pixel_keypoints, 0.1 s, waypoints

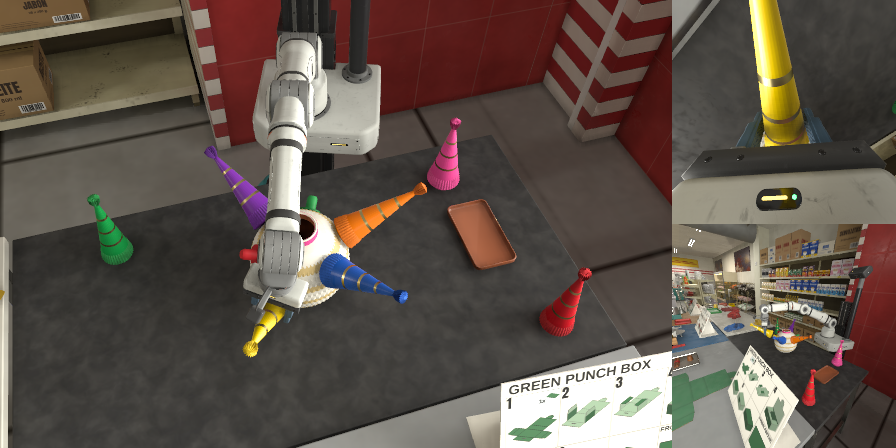R -125 170 1247, -15 55 82, -94 -34 6, 54. Base. Camera 1290, 1 -61 -79

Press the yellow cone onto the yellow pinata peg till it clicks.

R440586500450637500420620500
